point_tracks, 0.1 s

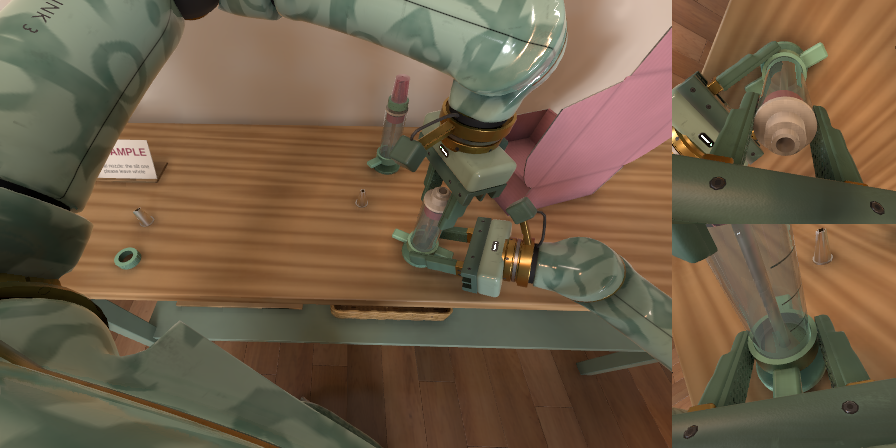R 147 34 474, -81 -13 57, 47 -72 51, 49. L 145 -24 398, 3 59 81, -28 -77 57, 41. Base. Head 29 54. Camera 435, 0 -58 -81
0: (504.3, 257.4, 0.406)
1: (415.6, 259.1, 0.456)
2: (428.5, 228.1, 0.492)
10: (466.9, 135.1, 0.301)
11: (427.4, 191.3, 0.416)
12: (448.3, 222.8, 0.381)
base: (0.000, 0.000, 0.000)
head: (0.499, 0.948)

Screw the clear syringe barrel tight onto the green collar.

0: (504.6, 257.5, 0.407)
1: (416.9, 256.6, 0.459)
2: (427.9, 230.3, 0.490)
10: (467.8, 135.7, 0.302)
11: (437.8, 201.4, 0.405)
12: (437.5, 212.5, 0.393)
head: (0.497, 0.947)
